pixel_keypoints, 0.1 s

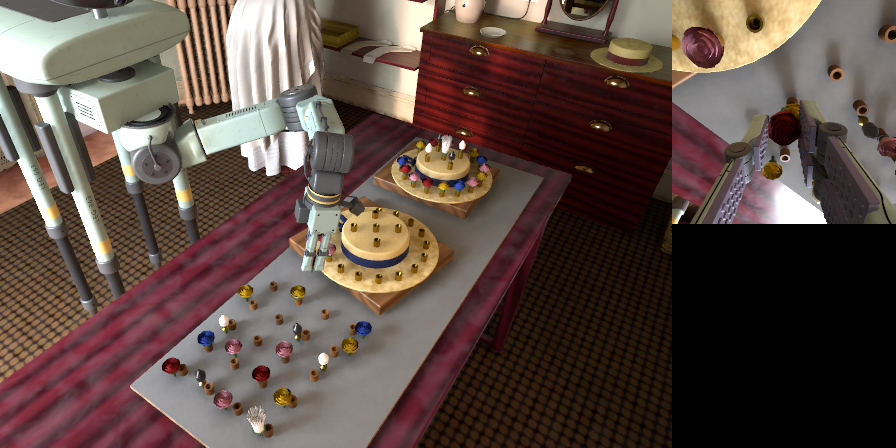R -50 68 1031, -17 79 59, 25 61 -75, 25. Base. Camera 1639, 1 -78 -63

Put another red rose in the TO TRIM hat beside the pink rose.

R498467507487528507488546511 B500500500
